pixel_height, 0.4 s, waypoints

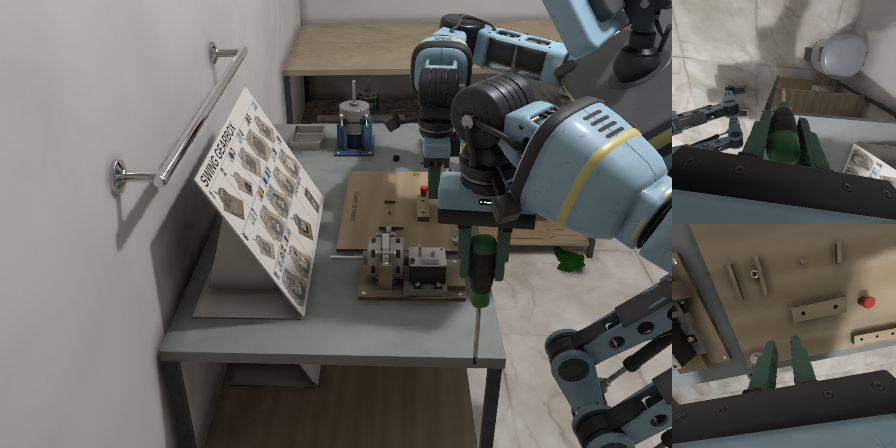R 170 627 1183, -1 100 0, 8 0 100, 18. L 165 485 701, 1 100 0, -98 1 21, 31. Base. Camera 721, -2 51 86, 100 3 0

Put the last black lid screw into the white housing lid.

R445161078499501499500 L481266237500500500469 B500500500
